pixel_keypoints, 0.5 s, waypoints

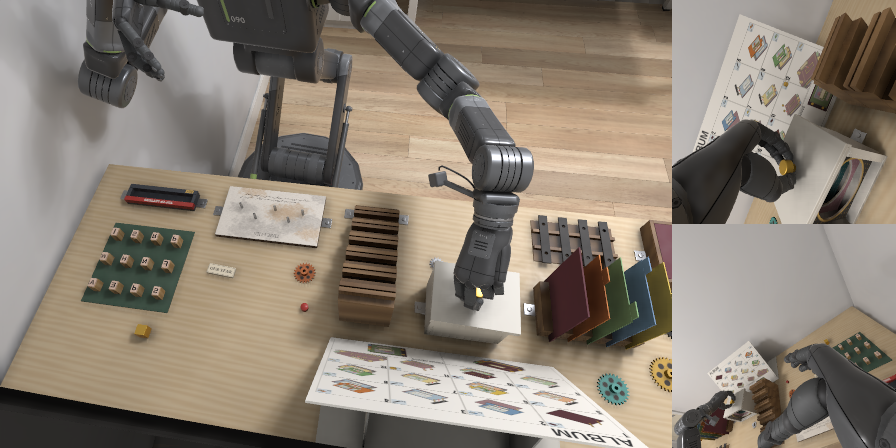R -257 -298 700, 86 51 5, -49 85 -20, 96, tips 15 -12 123, 21 106 124, 4 106 125, -13 107 122, -28 104 102. L 243 117 754, 31 66 68, 53 -72 45, 15, tips 14 -31 124, 23 -60 125, 6 -61 125, -10 -43 56, -22 -42 51. Base. Camera 860, -3 -49 -87

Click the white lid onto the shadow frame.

R274164499360183499319266499t500500500 L634521494644585486639599494t502488497i500507498m500502499r500500500l501501501 B500500500
